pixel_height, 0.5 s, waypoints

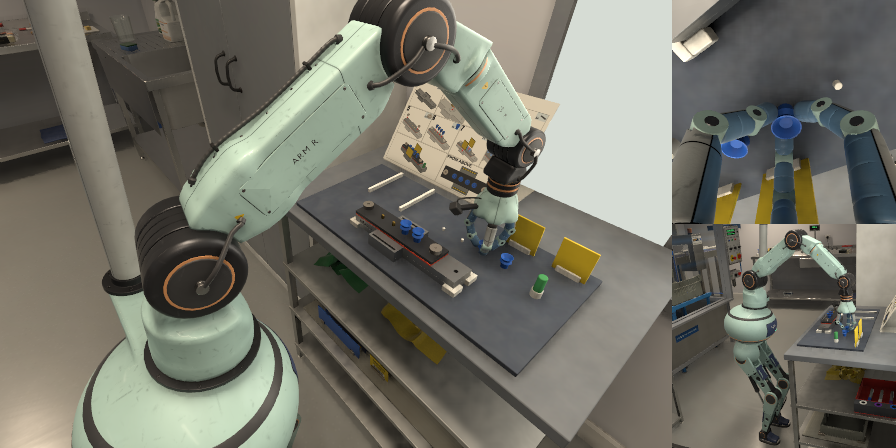R 323 561 628, 0 100 0, 36 0 93, 18, tips 0 -15 145, 16 9 146, -16 9 146. Base. Camera 597, -1 62 79, 100 2 0

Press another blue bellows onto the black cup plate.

R485239051500500500485t500519489i476485484m524486484
